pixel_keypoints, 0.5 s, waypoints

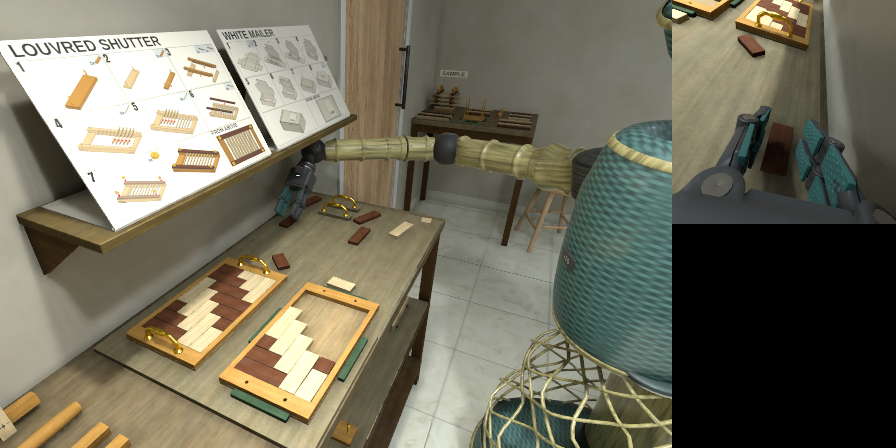R -157 -42 1297, -35 90 -26, -89 -22 41, 45. Camera 634, 0 -88 -47

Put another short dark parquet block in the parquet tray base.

R465437505
